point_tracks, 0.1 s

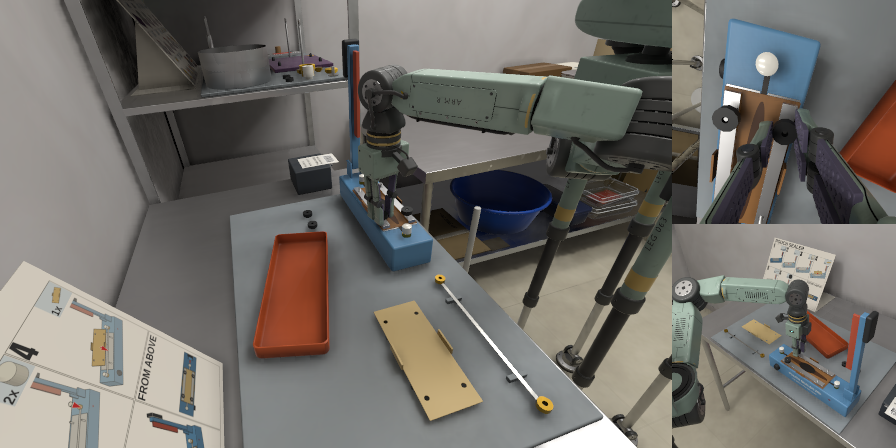R 98 -28 710, 6 83 55, -87 32 -38, 22. Base. Camera 1281, -6 -83 -55
0: (382.3, 156.5, 0.644)
1: (389.4, 206.9, 0.718)
2: (373.3, 212.9, 0.702)
base: (0.000, 0.000, 0.000)

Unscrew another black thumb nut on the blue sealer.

0: (381.7, 156.4, 0.643)
1: (385.0, 208.7, 0.713)
2: (376.8, 211.1, 0.706)
